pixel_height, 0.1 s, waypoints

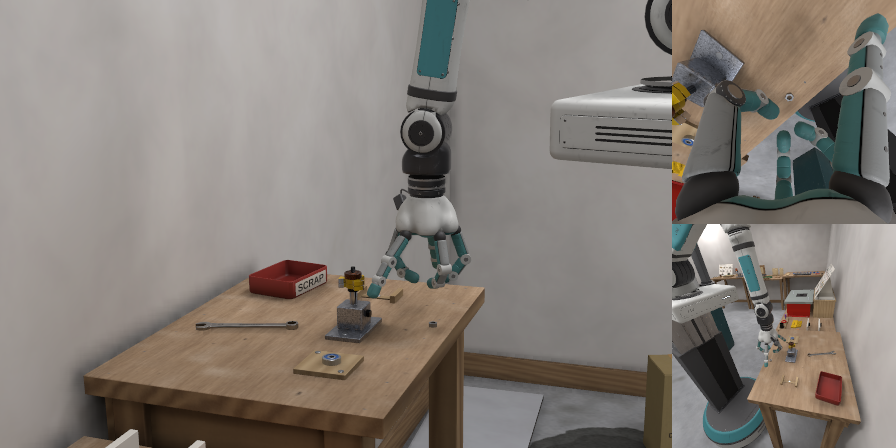R 137 426 1417, 0 100 0, 84 0 -55, 27, tips 0 -22 132, 103 -33 138, 12 17 132, -13 17 132, -109 -35 132. Base. Camera 498, -1 22 98, 100 2 0

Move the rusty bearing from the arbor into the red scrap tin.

R413266102500524500511t500495500i507498494m504504501r497504501l497499498 B499499500
